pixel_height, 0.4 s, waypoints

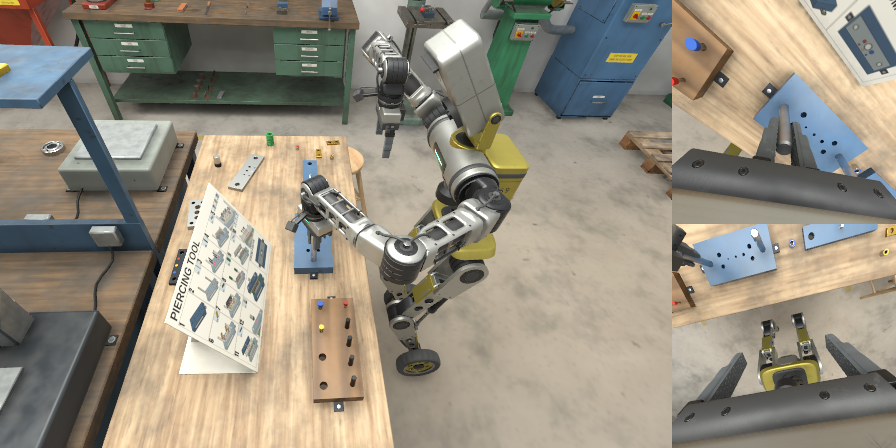R 168 588 892, 0 100 0, -7 0 100, 110. L -21 806 682, -1 100 0, -56 0 83, 17. Base. Camera 921, 4 73 69, 100 -5 0

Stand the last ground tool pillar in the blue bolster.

R382141333 L313244105500500500483
